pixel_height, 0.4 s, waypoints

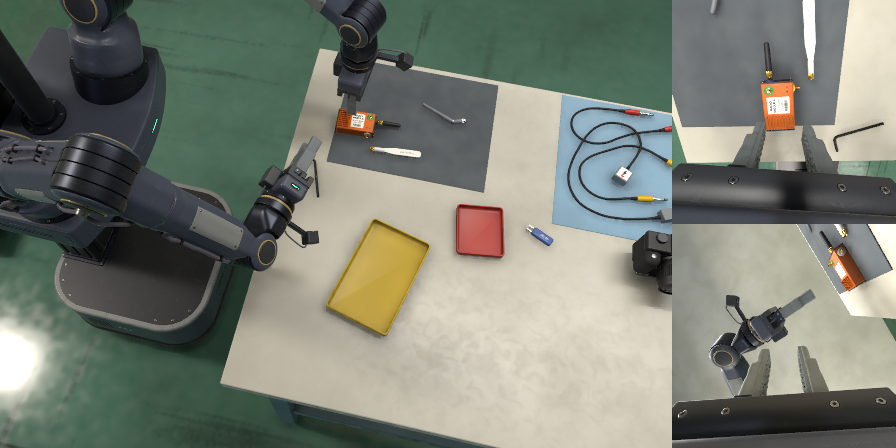R -35 958 599, 43 0 90, -44 88 21, 30. L 55 1026 757, 0 100 0, -32 0 -95, 40. Camera 1133, 1 91 42, 100 -1 0

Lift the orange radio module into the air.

L358114041500483500540
